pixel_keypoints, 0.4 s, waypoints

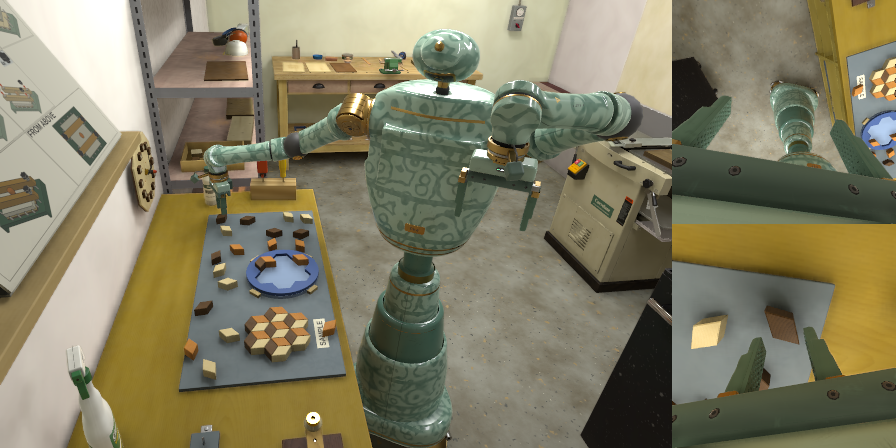R -432 -60 1738, -4 86 51, -49 -46 74, 43. L 295 -15 877, -3 85 52, -92 -23 31, 110. Base. Camera 935, 4 -85 -52

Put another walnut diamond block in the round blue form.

R384441507389489507384478507 L667400500 B500500500
